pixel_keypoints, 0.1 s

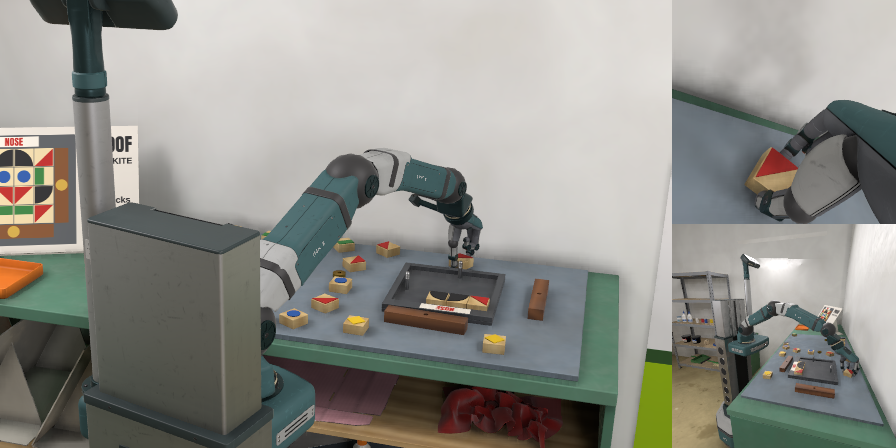R 282 78 2174, -8 92 39, 69 -24 69, 21, tips 15 22 125, 15 72 126, 7 44 68. Base. Camera 821, 2 -94 -33

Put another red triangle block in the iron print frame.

R623474505621553502626548499t501506499i501494499m500500500 B500500500
